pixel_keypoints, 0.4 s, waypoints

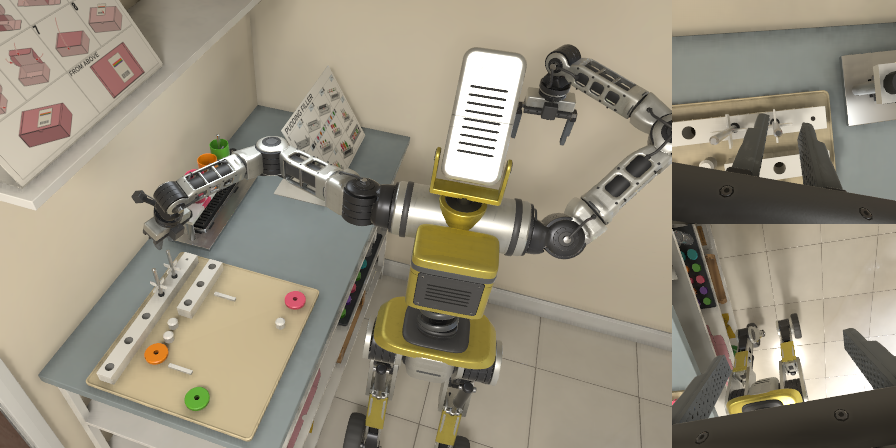R 515 -224 1440, -2 72 70, 97 17 -15, 110. L -448 43 1478, -32 50 81, 60 -55 58, 30. Base. Camera 1250, 2 -72 -70

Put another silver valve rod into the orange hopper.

L335510526339535524324551524 B500500500
